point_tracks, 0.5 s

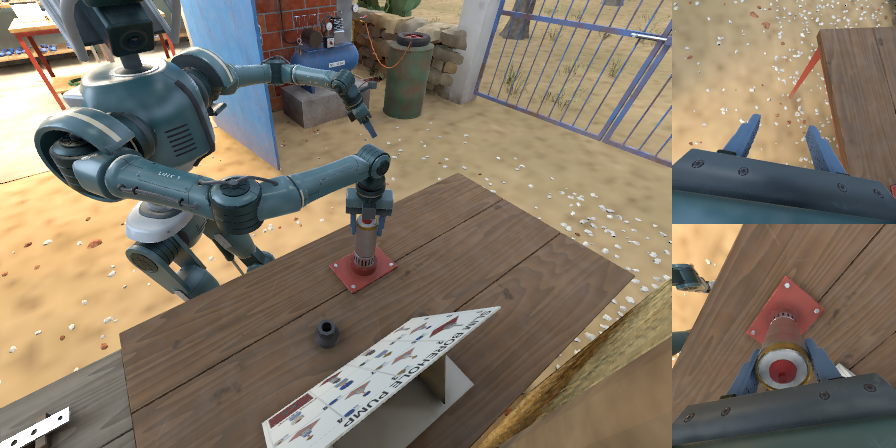R 81 16 807, 1 73 68, 100 6 -7, 58. L 129 -353 1143, 50 55 67, 23 66 -71, 64. Base. Camera 725, -1 -73 -69
0: (368.8, 192.8, 0.726)
1: (350.9, 228.2, 0.810)
2: (380.4, 229.9, 0.805)
10: (354.7, 102.9, 1.063)
11: (372.9, 134.0, 1.113)
12: (365.9, 124.1, 1.173)
base: (0.000, 0.000, 0.000)

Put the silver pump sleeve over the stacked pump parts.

0: (368.6, 193.5, 0.727)
1: (352.9, 227.4, 0.815)
2: (378.1, 231.7, 0.803)
10: (354.7, 103.0, 1.063)
11: (372.9, 134.0, 1.113)
12: (365.9, 124.2, 1.173)
